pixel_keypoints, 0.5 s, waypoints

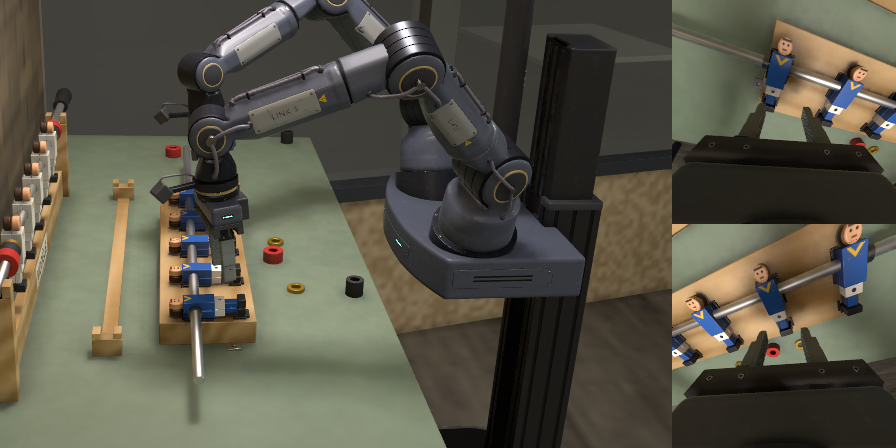R -227 -68 1874, 8 93 36, 12 -37 92, 47. L -178 65 1562, 4 91 41, -37 -37 85, 52. Base. Camera 779, 6 -92 -38

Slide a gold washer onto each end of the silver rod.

R396349526398444509427433503 L413463530410532540446549560
